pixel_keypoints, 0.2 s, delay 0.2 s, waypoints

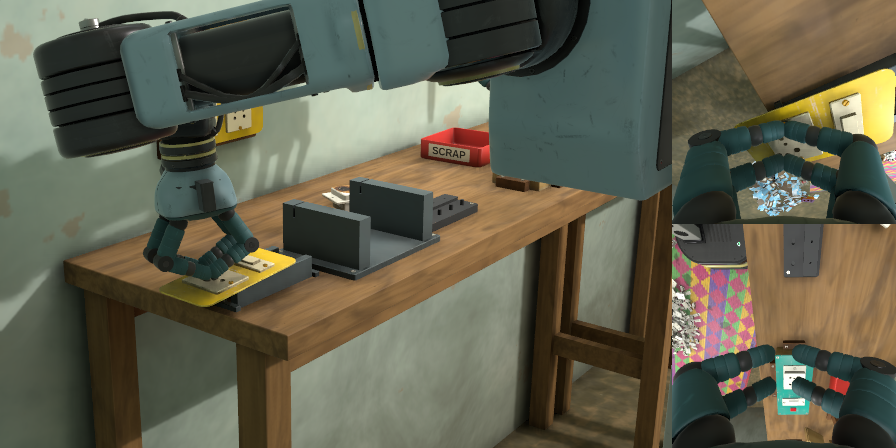R 264 -177 1501, 0 95 31, -79 -19 59, 14, tips 19 -15 109, 19 15 109, -19 15 109, -19 -15 110. L -144 65 1130, 9 96 26, 89 -20 41, 0, tips 19 6 109, 19 -6 109, -19 -5 108, -19 5 108. Base. Camera 434, 0 -95 -31

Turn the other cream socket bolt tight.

R682198500686321501669318499t500500500i500500500m500500500r500500500 L356423498384574502359585494t500508500i500492500m500492501r500509501 B499500500
